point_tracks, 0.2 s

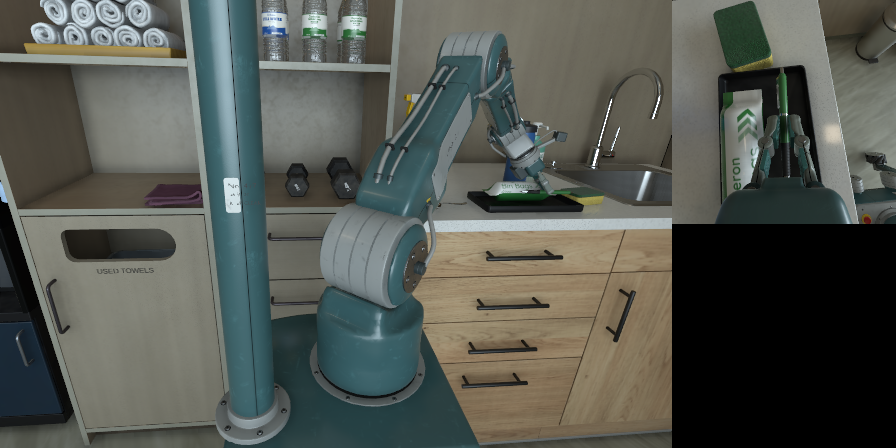R 546 -92 965, 65 70 29, 2 36 -93, 9. Base. Camera 311, 2 -93 -37
0: (521.9, 152.8, 0.930)
1: (542.5, 186.2, 0.978)
2: (548.7, 189.2, 0.951)
base: (0.000, 0.000, 0.000)

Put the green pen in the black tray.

0: (519.7, 160.1, 0.939)
1: (541.6, 193.2, 0.981)
2: (545.9, 195.3, 0.962)
